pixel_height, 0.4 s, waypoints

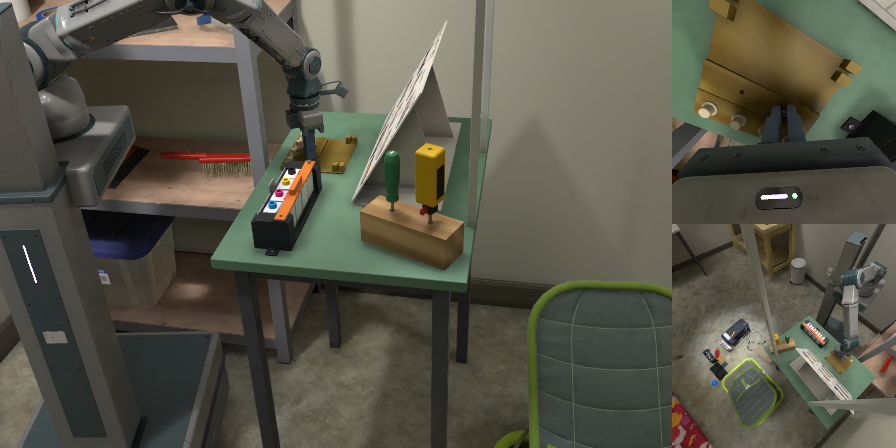R -112 832 1591, 0 100 0, 33 0 -94, 8. Base. Camera 856, -3 54 84, 100 6 0

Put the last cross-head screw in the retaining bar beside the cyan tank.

R307143054500502500499 B500500500
